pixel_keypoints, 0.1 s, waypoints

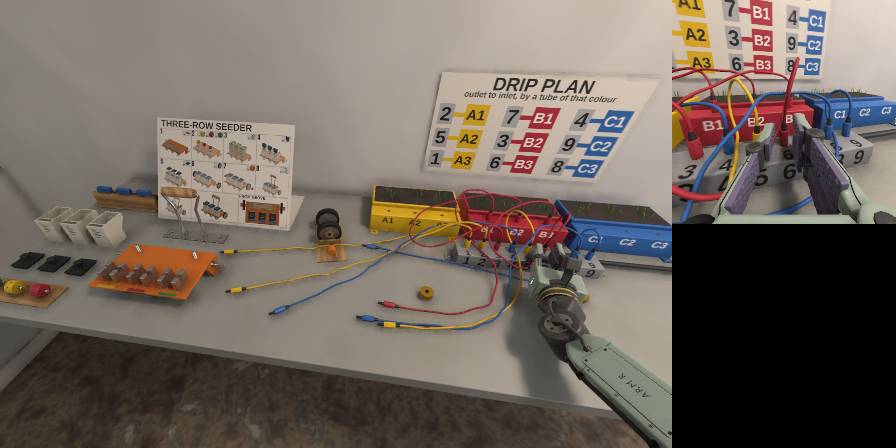R 505 68 698, 40 -53 75, 92 24 -32, 22. Base. Head 9 38. Camera 550, 0 -79 -62

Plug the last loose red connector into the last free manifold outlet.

R723601459703543465724550465 B500500500 E501500
